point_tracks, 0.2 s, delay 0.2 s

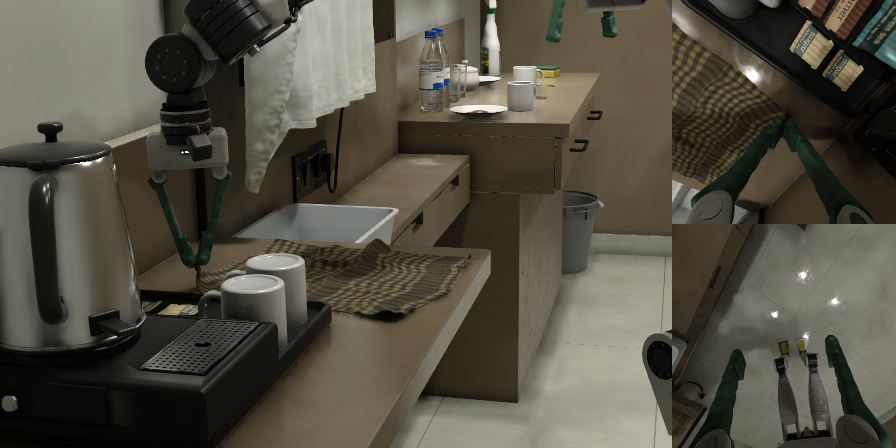R 473 -366 2155, 3 97 24, 88 -14 45, 124. L -181 40 1446, 4 97 24, -99 7 -12, 0. Camera 1182, -3 -97 -24
0: (582.5, -31.0, 2.126)
1: (551.4, 35.3, 2.122)
2: (609.9, 30.6, 2.187)
10: (188.0, 162.9, 1.417)
11: (186.8, 254.8, 1.445)
12: (202.4, 253.7, 1.447)

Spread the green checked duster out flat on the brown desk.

0: (582.8, -31.0, 2.126)
1: (551.7, 35.2, 2.123)
2: (610.2, 30.6, 2.188)
10: (188.1, 161.2, 1.418)
11: (186.1, 253.1, 1.446)
12: (203.3, 251.9, 1.448)
